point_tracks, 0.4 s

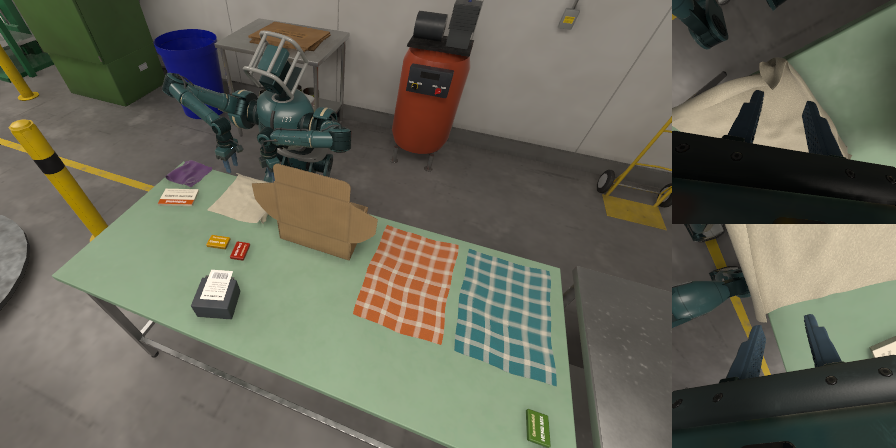R -477 -263 1523, -2 67 74, -36 69 -63, 44. L -280 -207 1477, -2 68 74, 49 65 -59, 44. Base. Camera 1857, 2 -68 -74
0: (225.1, 143.5, 1.434)
1: (234.8, 161.6, 1.543)
2: (227.0, 169.7, 1.503)
10: (268.6, 154.1, 1.389)
11: (274.9, 180.6, 1.458)
12: (269.4, 172.5, 1.496)
base: (0.000, 0.000, 0.000)

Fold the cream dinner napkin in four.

0: (221.4, 138.6, 1.408)
1: (231.7, 157.6, 1.516)
2: (223.6, 165.7, 1.475)
10: (268.1, 150.3, 1.360)
11: (276.5, 176.7, 1.434)
12: (267.1, 170.1, 1.463)
